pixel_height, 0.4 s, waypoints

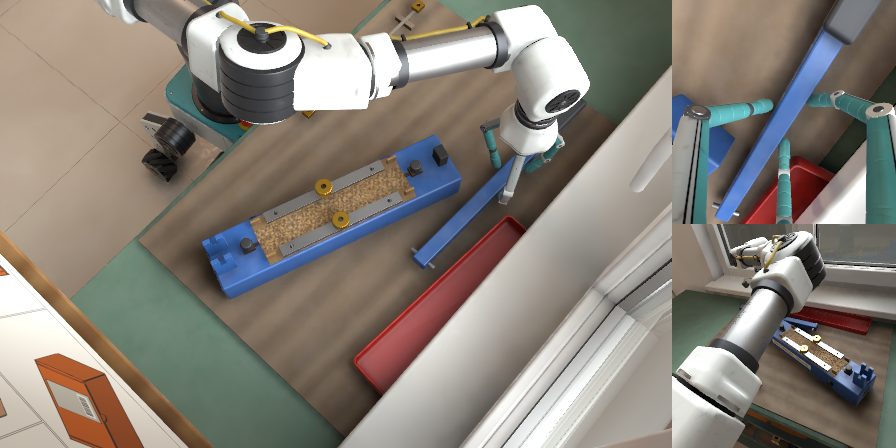R 234 1103 512, -1 100 1, 70 2 -72, 53, tips 0 -22 199, 31 19 199, -35 21 199. Base. Camera 1136, -4 93 36, 100 5 0

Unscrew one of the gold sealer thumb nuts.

R508167048500500500520t500486500i507503500m493503500 B500500500
